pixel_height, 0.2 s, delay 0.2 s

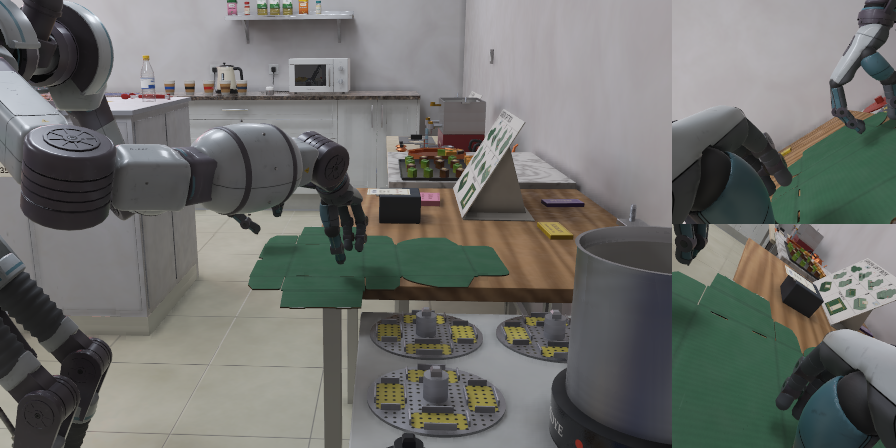R 18 388 1321, 11 99 9, 38 -13 92, 43, tips 22 26 153, 30 90 155, 6 90 155. L -168 368 1507, 62 78 -3, -78 62 3, 44, tips 21 -26 154, 30 -90 155, 6 -90 155. Base. Camera 492, 0 25 97, 100 1 0

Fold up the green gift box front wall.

R338251084488473505501t500500500i500500500m500500500 L261231094501501499501t500500500i500500500m500500500 B500500500
